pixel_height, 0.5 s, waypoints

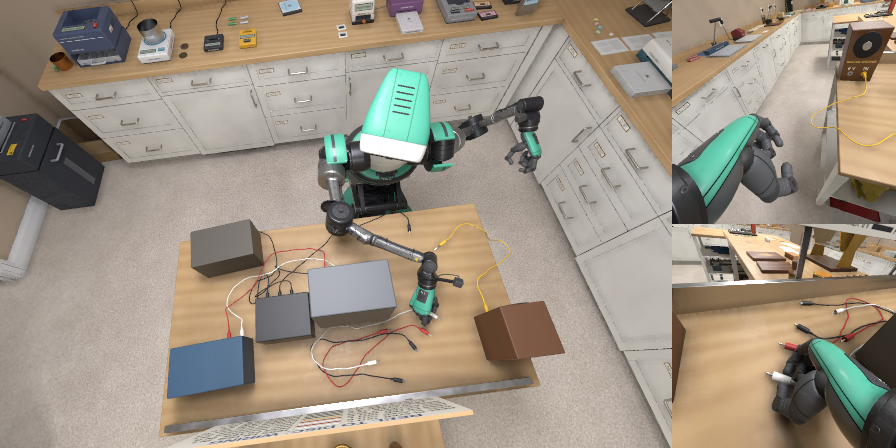R 281 1114 158, 40 88 -26, -57 2 -82, 5, tips 17 32 106, 18 60 108, 7 44 74, -10 40 67, -21 40 59. L 617 964 667, -36 88 -31, -65 0 76, 15, tips 17 -26 106, 17 -68 108, 6 -43 74, -10 -40 66, -21 -39 60. Base. Camera 1110, -5 90 43, 100 5 0

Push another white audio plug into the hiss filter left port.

R432314003500500500495t502515493i503484493m500500497r500500497l500500498 L513167147501500500501t499500500i500500500m500500500r500500500l500500500 B500500500
